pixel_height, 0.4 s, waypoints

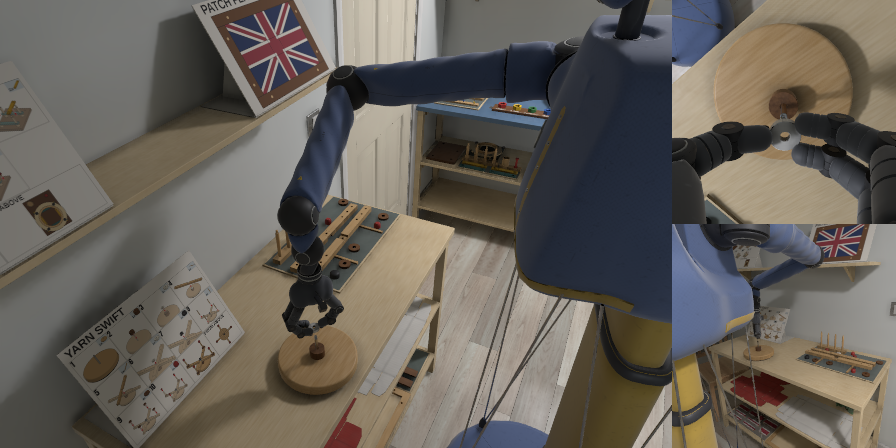R -99 977 912, -1 100 0, -93 -1 -36, 18, tips 0 -22 158, 15 18 160, -15 18 160. Base. Camera 1112, -2 58 82, 100 4 0

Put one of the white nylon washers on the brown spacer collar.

R315334113499500502485t500502499i500496498m500496498 B500500500
